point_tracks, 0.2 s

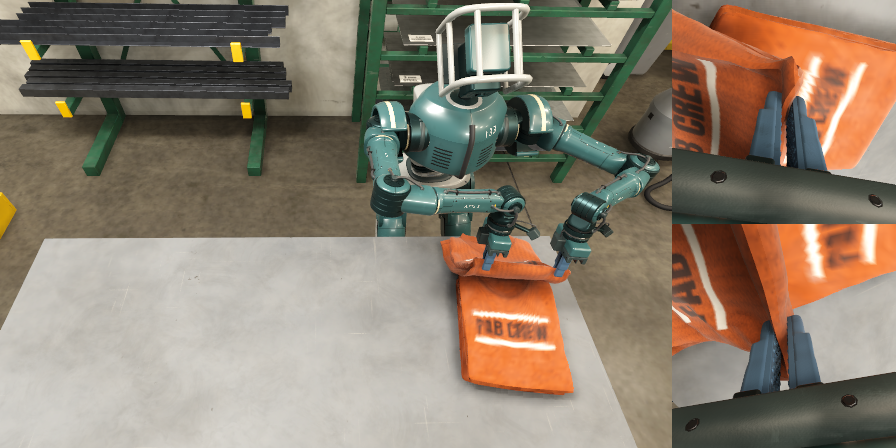R 412 110 1187, -6 80 60, -9 59 -80, 8. L 605 127 1177, -5 80 59, -9 59 -80, 7. Base. Camera 1974, 3 -62 -79
0: (497.4, 228.4, 1.115)
1: (484.1, 259.7, 1.198)
2: (485.9, 266.4, 1.176)
10: (573.9, 234.9, 1.106)
11: (558.8, 272.9, 1.167)
12: (555.6, 266.3, 1.188)
base: (0.000, 0.000, 0.000)

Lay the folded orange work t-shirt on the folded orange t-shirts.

0: (497.1, 233.1, 1.113)
1: (484.0, 264.8, 1.193)
2: (485.7, 270.9, 1.173)
10: (574.3, 239.7, 1.103)
11: (559.1, 277.5, 1.164)
12: (556.1, 271.2, 1.184)
